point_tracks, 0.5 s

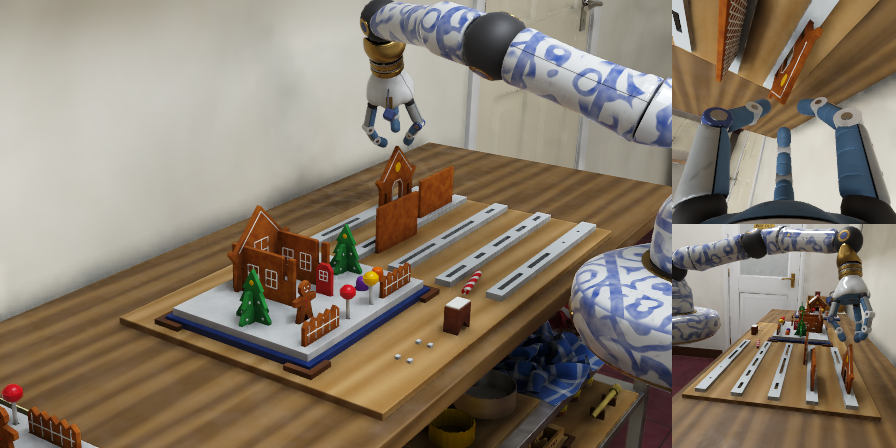R 112 -169 1825, 13 72 68, -84 -29 47, 36, tips 0 -26 147, 22 13 147, -23 13 146. Camera 1397, 1 -94 -34
0: (388.2, 81.7, 1.744)
1: (407.1, 137.3, 1.812)
2: (381.5, 130.1, 1.839)
3: (0.000, -0.026, 0.147)
4: (0.022, 0.013, 0.147)
5: (-0.023, 0.013, 0.146)

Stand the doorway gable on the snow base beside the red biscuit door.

0: (387.8, 101.8, 1.758)
1: (400.6, 154.5, 1.833)
2: (387.1, 150.5, 1.847)
3: (0.000, -0.011, 0.143)
4: (0.007, 0.004, 0.142)
5: (-0.007, 0.004, 0.141)
